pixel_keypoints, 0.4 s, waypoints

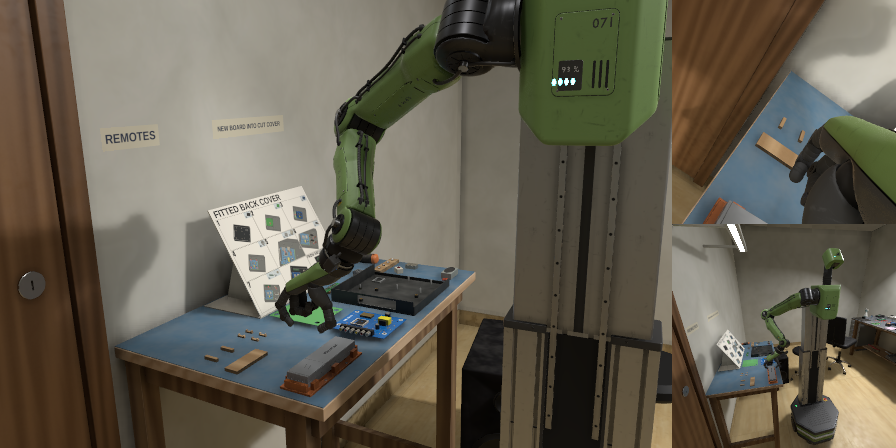R -57 197 1061, 2 98 22, -86 -9 51, 35, tips 15 12 111, 15 82 113, 6 43 74, -10 40 66. Base. Camera 534, -3 -98 -22

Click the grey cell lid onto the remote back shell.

R469539493479637495457628492t500500501i500500500m500501500r500500500
